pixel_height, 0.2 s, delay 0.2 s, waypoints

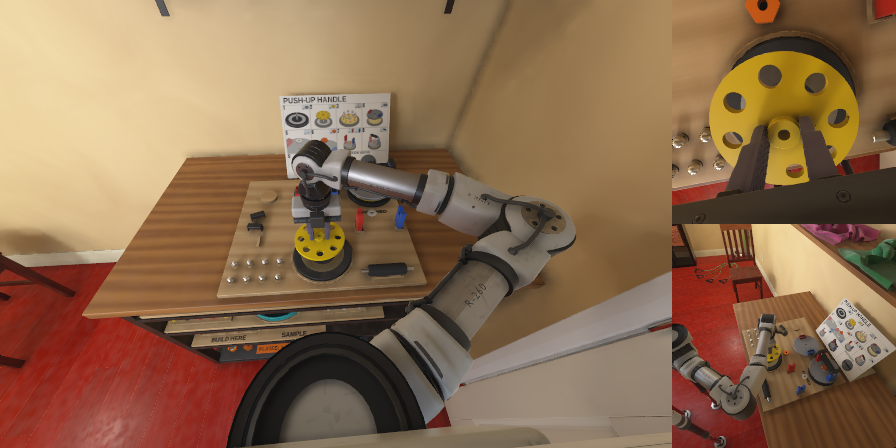R -45 468 376, 0 100 0, 100 0 7, 29. Base. Head -4 49. Camera 575, 0 75 66, 100 0 0

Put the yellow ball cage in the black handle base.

R320235106500500500472 B499500500
